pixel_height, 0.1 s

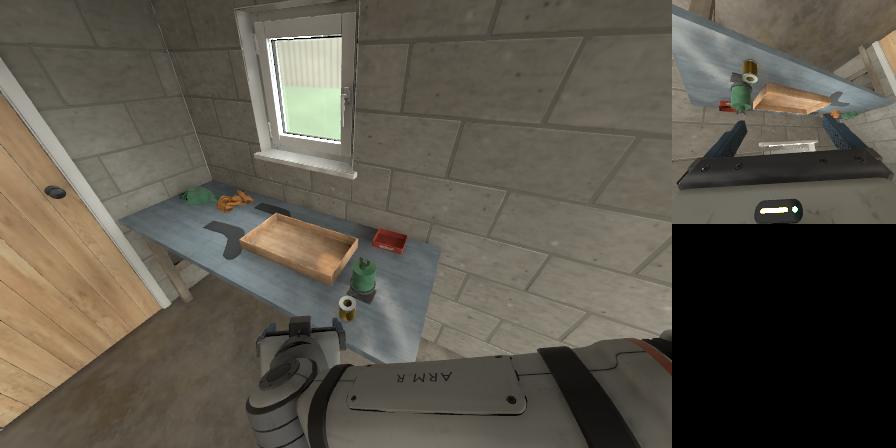R -61 414 238, -9 66 75, -99 -2 -10, 110. Base. Camera 727, 0 58 82, 100 0 0

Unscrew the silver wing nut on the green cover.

R303327314500500500500 B510500500
